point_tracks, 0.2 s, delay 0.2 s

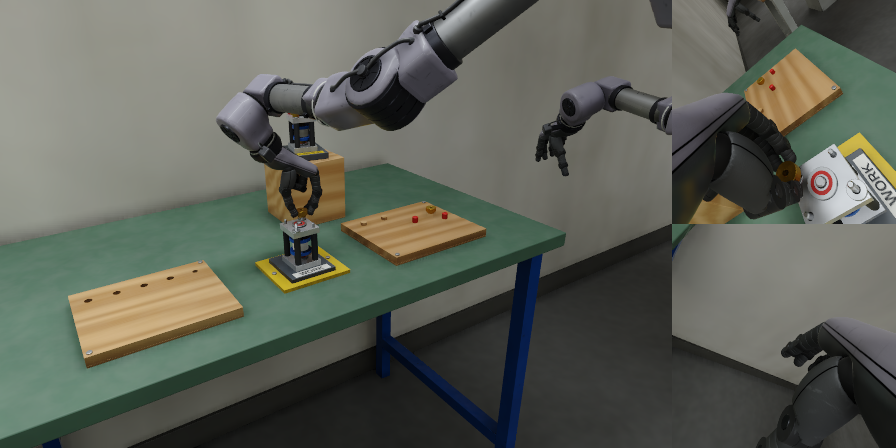R 581 -161 1393, 22 85 48, -17 -45 88, 96, tips 15 -12 123, 26 105 124, 5 106 125, -16 106 122, -40 102 103. L -70 -30 1065, 3 91 40, -85 23 -47, 17, tips 15 -30 124, 22 -62 126, 5 -63 125, -12 -43 56, -28 -40 51. Base. Camera 1365, -3 -92 -40
0: (550.9, 120.6, 1.336)
1: (564.0, 170.7, 1.343)
2: (540.8, 155.5, 1.444)
3: (0.015, -0.012, 0.123)
4: (0.026, 0.105, 0.124)
5: (0.005, 0.106, 0.125)
6: (-0.016, 0.106, 0.122)
7: (-0.040, 0.102, 0.103)
10: (297.5, 151.3, 1.016)
11: (292.7, 210.2, 1.056)
12: (308.8, 206.3, 1.073)
13: (0.015, -0.030, 0.124)
14: (0.022, -0.062, 0.126)
15: (0.005, -0.063, 0.125)
16: (-0.012, -0.043, 0.056)
17: (-0.028, -0.040, 0.051)
base: (0.000, 0.000, 0.000)

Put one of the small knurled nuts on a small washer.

0: (551.0, 120.6, 1.336)
1: (564.0, 170.8, 1.342)
2: (540.9, 155.6, 1.444)
10: (297.6, 151.3, 1.016)
11: (293.3, 210.3, 1.056)
12: (308.4, 206.3, 1.073)
13: (0.015, -0.029, 0.124)
14: (0.022, -0.063, 0.126)
15: (0.005, -0.064, 0.125)
16: (-0.012, -0.043, 0.055)
17: (-0.027, -0.040, 0.051)
